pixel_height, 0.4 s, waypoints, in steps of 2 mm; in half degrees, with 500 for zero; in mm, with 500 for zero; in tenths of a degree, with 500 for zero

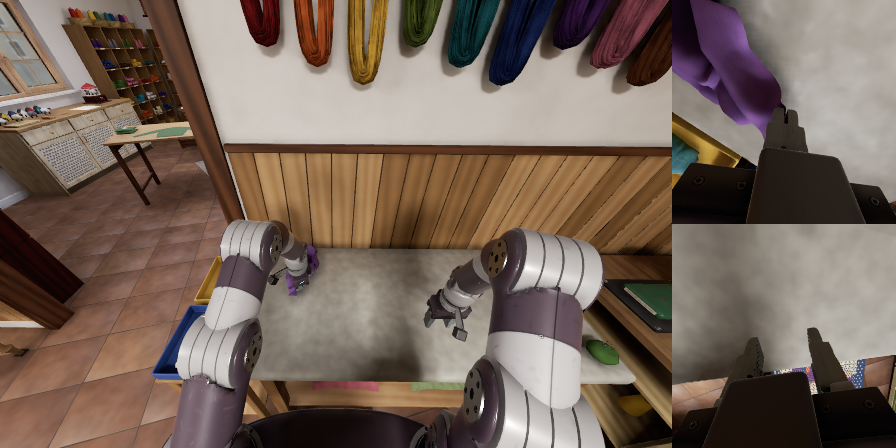R 314 662 345, -1 100 8, 100 1 0, 50. L -134 707 506, -6 99 13, 44 14 -89, 2. Base. Camera 1629, 0 63 78, 100 -1 0

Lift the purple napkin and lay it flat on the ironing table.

R436321483 L300280484509505504501 B500500500
